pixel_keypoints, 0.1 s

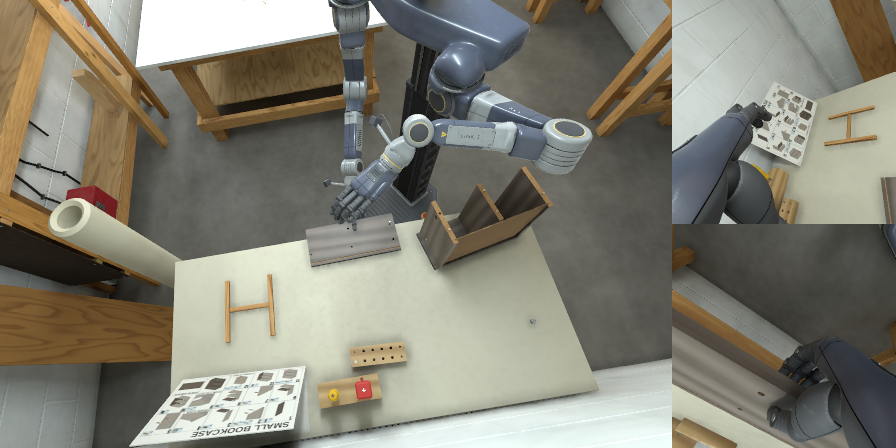R 73 21 1346, 8 91 -40, 8 39 92, 32, tips 15 32 125, 22 79 125, 4 79 126, -12 79 122, -28 59 110. L 58 -56 913, -14 55 82, 77 -46 44, 96, tips 16 37 107, 21 -130 107, 4 -131 108, -13 -131 104, -31 -125 83. Base. Camera 2031, -8 -40 -91

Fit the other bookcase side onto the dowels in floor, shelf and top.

R515465500517504506518509494t504534484i499480496m500488497r500495499l501516500 Lt500500500i500499500m500500500r500499500l500500500 B500500500
